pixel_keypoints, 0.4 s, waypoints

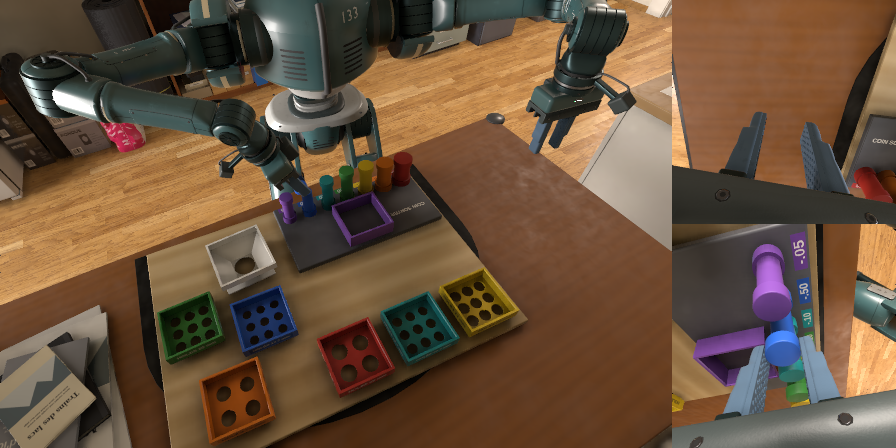R -74 -82 798, 45 41 79, -41 -69 59, 29. L 400 -154 728, 6 64 77, -95 27 -15, 33. Base. Camera 683, -5 -63 -77

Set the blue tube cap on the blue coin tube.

R435396513470448523467439501 B500500500
